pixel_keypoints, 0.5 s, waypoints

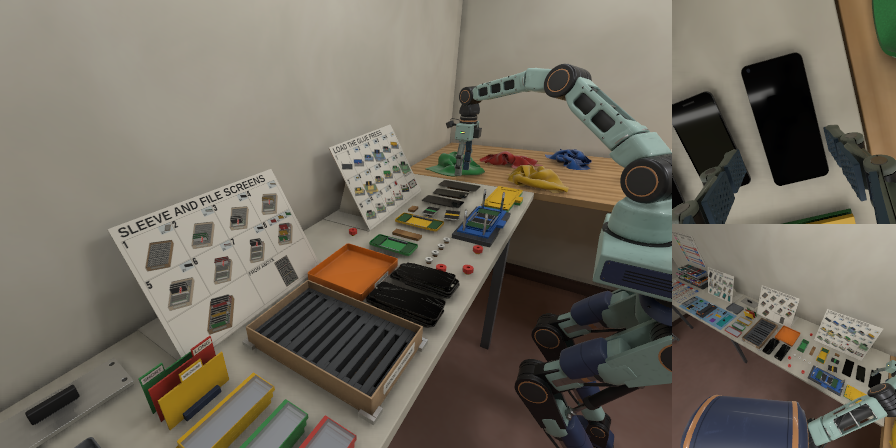R 516 -227 1443, 4 90 43, 61 -36 71, 80. Base. Camera 1360, -5 -90 -44

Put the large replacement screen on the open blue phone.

R625394524617442525626431523 B500500500
